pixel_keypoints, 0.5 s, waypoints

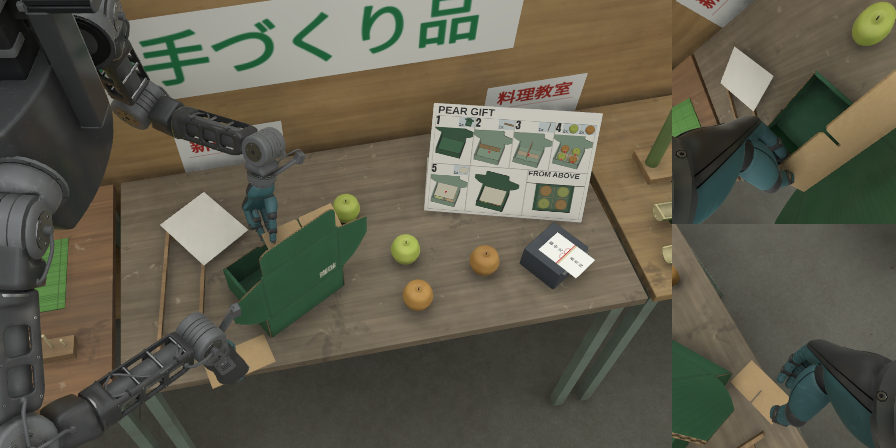R -231 278 1500, -24 -6 97, 53 83 18, 33, tips 15 23 125, 24 70 125, 6 71 125, -10 41 66. L -150 31 1593, 22 97 2, 49 -10 -87, 0, tips 15 -37 124, 24 -50 125, 6 -52 124, -10 -43 55. Base. Camera 2349, -4 -57 -82

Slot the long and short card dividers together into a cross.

R417763552388715531399735540t500505499i500496499m500496499r500499498 L422443501t503489497i499505498m499503498r500500500 B499500500
